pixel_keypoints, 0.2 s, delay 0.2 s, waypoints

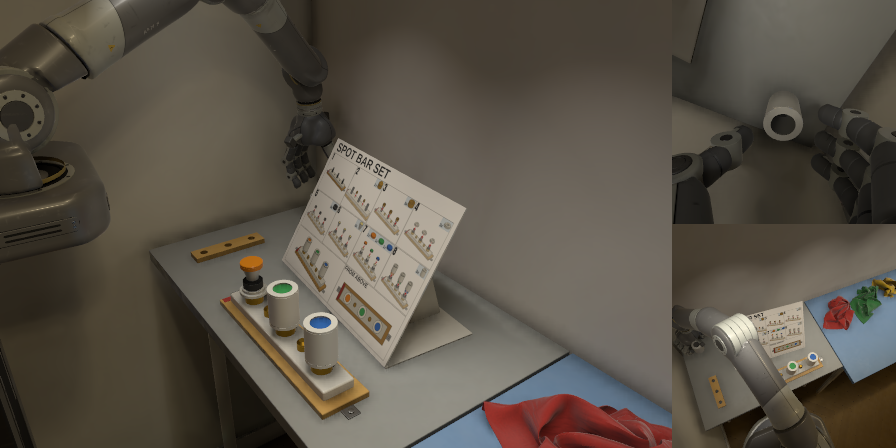R -45 -115 1467, 9 84 53, -83 -24 51, 65, tips 0 -45 176, 30 43 178, 0 43 178, -30 43 178. Camera 664, -2 -90 -45

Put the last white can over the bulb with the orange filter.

R478367503499437504469426505t500500500i500499500m500501499r500500500
